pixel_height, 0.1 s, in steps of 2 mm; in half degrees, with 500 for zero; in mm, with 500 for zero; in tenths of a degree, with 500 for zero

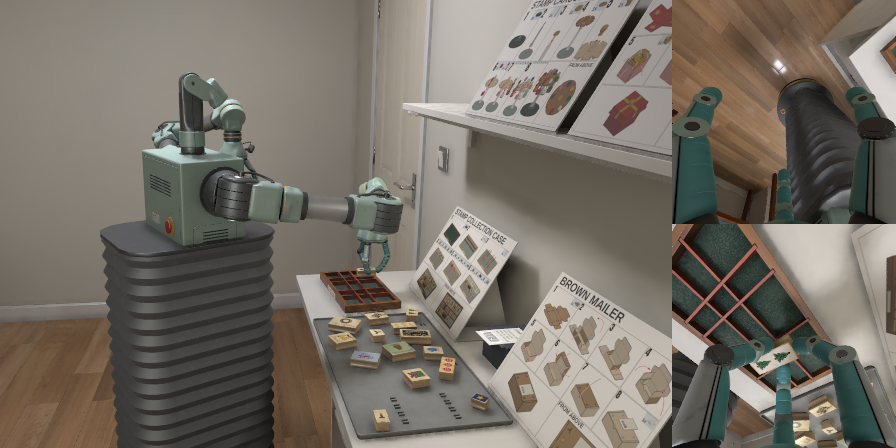R 120 600 1781, 0 100 -1, 60 0 -80, 26, tips 0 -22 146, 18 9 146, -19 10 146. L -336 394 2016, 0 100 0, 100 0 -8, 142, tips 0 82 147, 71 -41 147, -71 -41 147. Base. Camera 1507, 0 25 97, 100 -2 0

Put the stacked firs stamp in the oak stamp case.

R369262450501487500485t500506498i497497498m506494497 L233184557
